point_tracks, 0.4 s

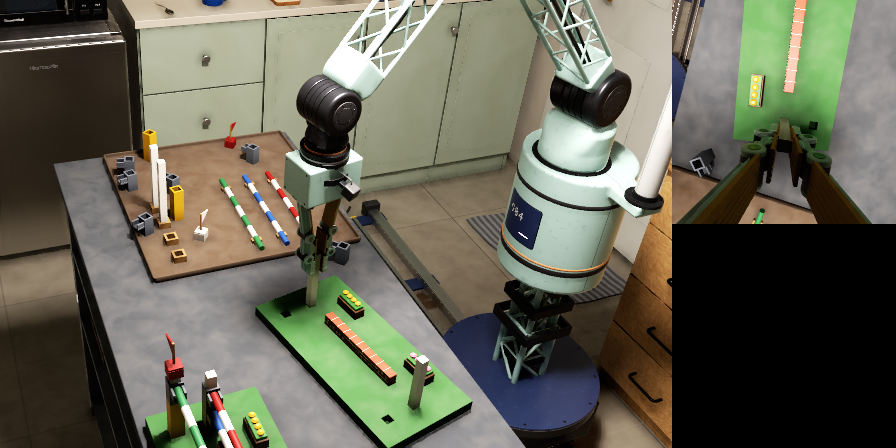R -42 72 1611, -9 81 58, -80 29 -52, 15. Base. Camera 1122, 9 -81 -58
0: (318.2, 209.2, 1.541)
1: (320.7, 257.1, 1.620)
2: (306.3, 262.5, 1.602)
base: (0.000, 0.000, 0.000)

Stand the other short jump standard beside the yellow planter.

0: (317.9, 213.6, 1.547)
1: (319.0, 261.5, 1.624)
2: (307.3, 266.0, 1.609)
